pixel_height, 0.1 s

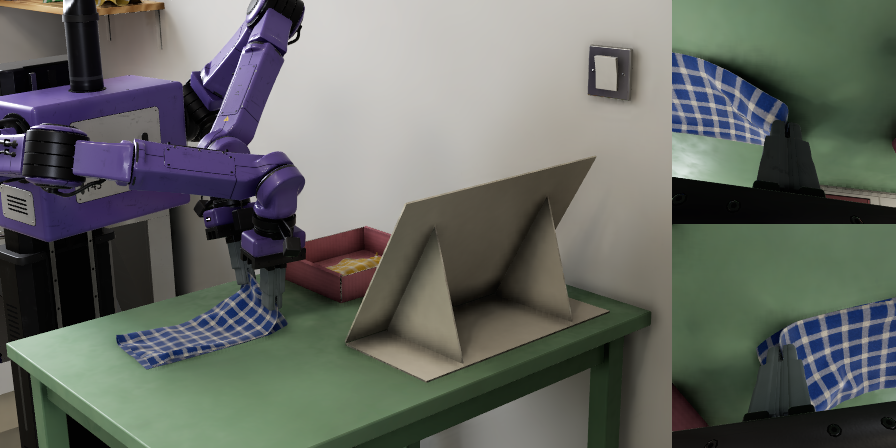R -124 631 1696, -7 99 9, -85 -1 -53, 2. L -172 615 1769, 16 94 -29, 85 2 53, 3. Base. Camera 685, -1 28 96, 100 3 0

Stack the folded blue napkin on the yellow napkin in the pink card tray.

R269305041507500502502 L243273074487500489497 B500500500
